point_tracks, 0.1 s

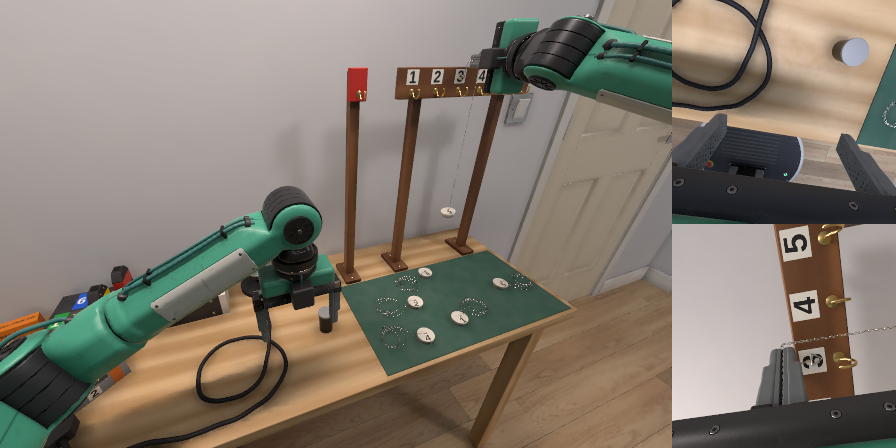R 292 -336 593, -14 -46 88, 2 88 47, 1. L -62 172 501, 0 87 49, 94 -17 30, 110. Camera 528, 0 -87 -49
0: (517.6, 57.0, 0.488)
1: (477.9, 53.7, 0.588)
2: (475.8, 65.3, 0.598)
10: (294.9, 266.9, 0.443)
11: (334.7, 312.3, 0.521)
12: (261.6, 332.7, 0.481)

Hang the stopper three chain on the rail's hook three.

0: (523.2, 60.0, 0.472)
1: (481.3, 56.4, 0.572)
2: (479.1, 67.8, 0.582)
10: (294.8, 267.0, 0.443)
11: (334.6, 312.2, 0.521)
12: (261.5, 332.6, 0.482)
